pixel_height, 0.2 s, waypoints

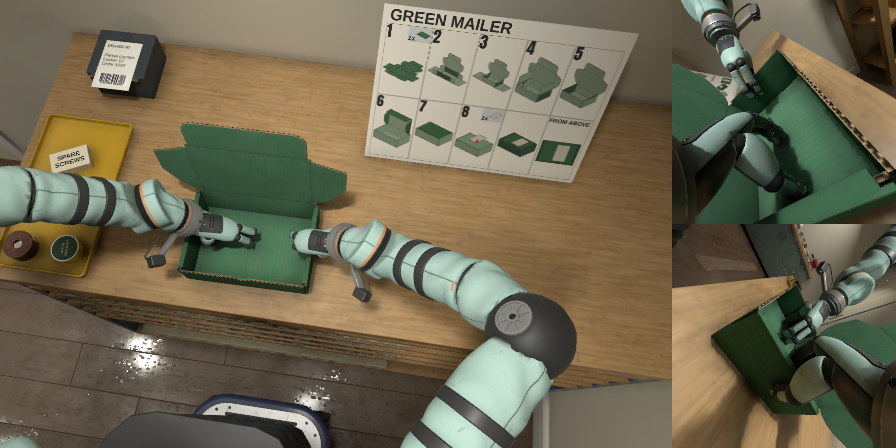R -42 906 296, -5 94 33, -98 -10 16, 8, tips 9 27 104, 17 47 104, 3 49 104. L -197 936 304, 0 100 1, -100 0 -6, 58, tips 9 -3 104, 18 -74 105, 3 -73 105. Base. Camera 950, 0 94 35, 100 0 0

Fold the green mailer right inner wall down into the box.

R312236091472510498503t500498500i500502500m500503500 L229246002499500499501t504499501i500499500m500498501 B500500500
